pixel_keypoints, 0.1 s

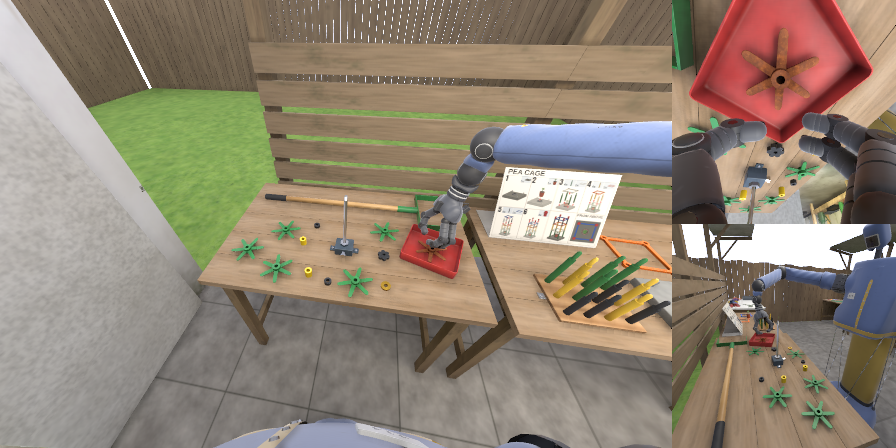R 334 54 818, -28 79 55, 16 60 -78, 40, tips 0 -32 158, 15 30 160, -15 29 160. Base. Head 1 43. Camera 689, -1 -73 -68

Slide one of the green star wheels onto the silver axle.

R594482476574516477578529486t500500500i500500500m500500500 B500500500 E499500
